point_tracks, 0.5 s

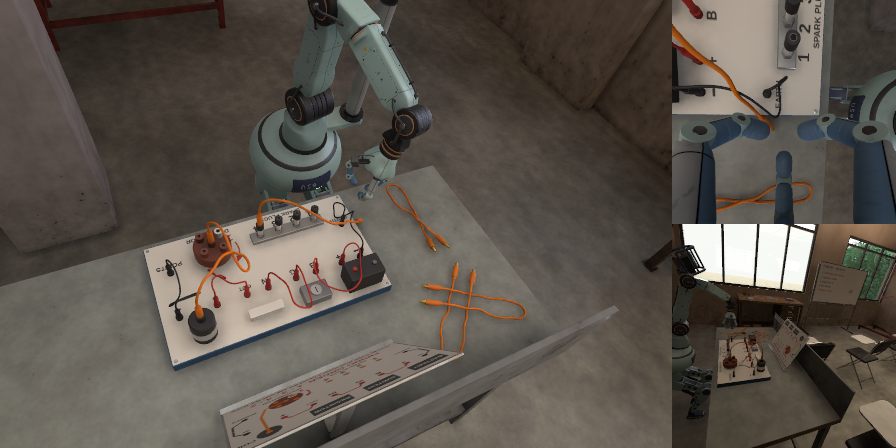R 64 -93 1232, -46 58 67, 3 -75 67, 33, tips 0 -25 133, 21 12 132, -21 12 133. Base. Camera 1047, 10 -61 -79
0: (381.6, 158.9, 1.151)
1: (358.5, 195.7, 1.214)
2: (358.3, 182.3, 1.249)
3: (0.000, -0.025, 0.133)
4: (0.021, 0.012, 0.132)
5: (-0.021, 0.012, 0.133)
base: (0.000, 0.000, 0.000)

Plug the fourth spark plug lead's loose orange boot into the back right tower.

0: (394.1, 169.2, 1.218)
1: (373.2, 207.6, 1.263)
2: (362.6, 194.4, 1.286)
4: (0.020, 0.012, 0.132)
5: (-0.021, 0.012, 0.132)
